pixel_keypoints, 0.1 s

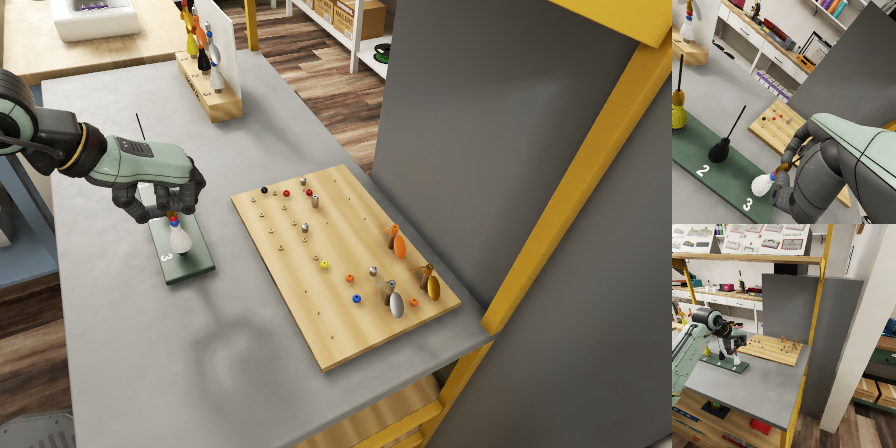R -248 -16 642, -1 68 74, 86 -37 35, 4, tips 23 39 129, 25 69 131, 8 54 76, -13 52 67. Base. Camera 570, 6 -70 -72

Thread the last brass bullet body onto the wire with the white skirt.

R313390501329489500347479502t500499500i499501500m500500500r500500500 B500500500
